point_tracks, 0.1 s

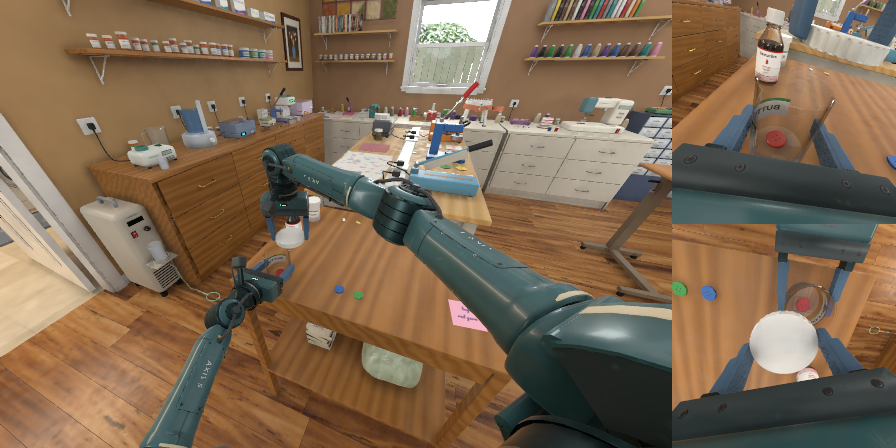R -125 30 626, 0 83 55, -100 1 -1, 78. L -166 120 664, 31 -34 88, 95 18 -27, 70. Camera 1311, 0 -83 -56
0: (283.8, 194.2, 0.560)
1: (307.1, 233.8, 0.627)
2: (271.1, 234.1, 0.625)
10: (251.1, 289.4, 0.558)
11: (291.6, 268.1, 0.652)
12: (264.1, 261.0, 0.676)

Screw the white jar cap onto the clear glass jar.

0: (268.9, 201.0, 0.553)
1: (291.1, 238.8, 0.626)
2: (259.9, 242.3, 0.612)
10: (251.0, 289.4, 0.557)
11: (289.0, 267.4, 0.653)
12: (266.4, 261.6, 0.673)
